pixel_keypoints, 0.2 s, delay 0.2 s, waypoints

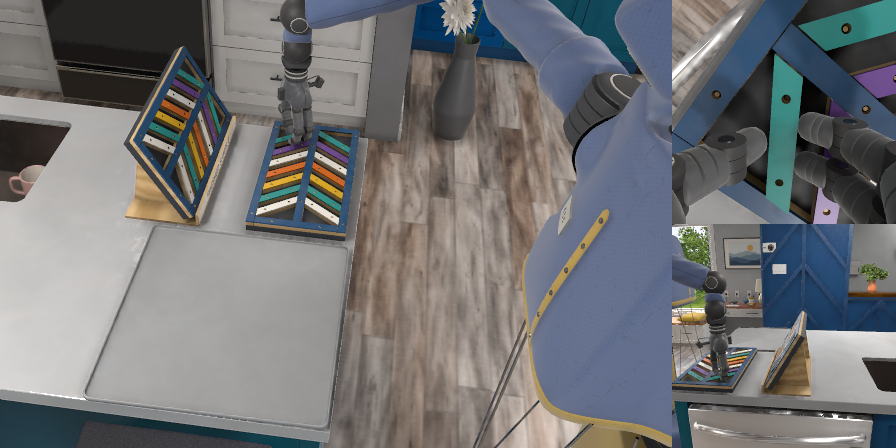R -115 -248 2015, -7 74 67, 50 61 -62, 20, tips 0 -24 176, 15 19 177, -15 18 177. Base. Camera 2149, 6 -74 -67

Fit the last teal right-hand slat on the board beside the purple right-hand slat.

R459300494453349496461363493t500500500i500506501m500505501 B500500500
